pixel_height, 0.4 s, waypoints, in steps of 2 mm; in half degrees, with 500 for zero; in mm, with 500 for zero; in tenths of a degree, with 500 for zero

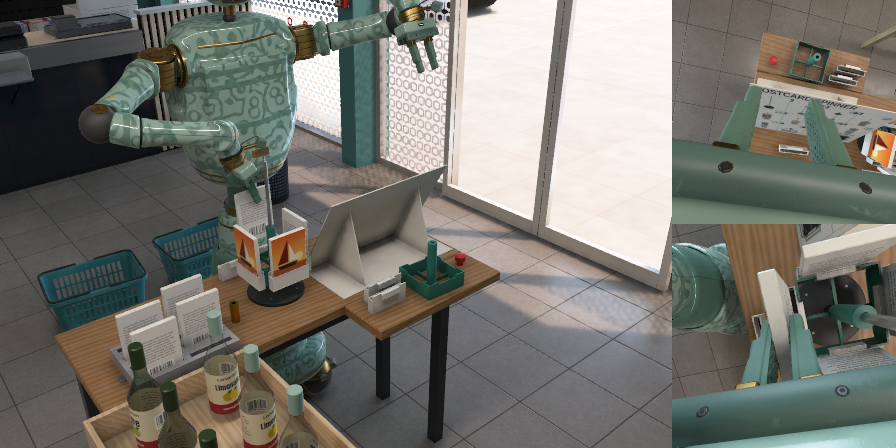R -244 758 1650, 31 93 20, 61 -3 -79, 12. L 230 456 1799, 28 89 -37, -80 0 -60, 40. Base. Camera 1772, -2 46 89, 100 3 0

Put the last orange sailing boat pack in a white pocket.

R255203498500500501496 L426065658 B500500500
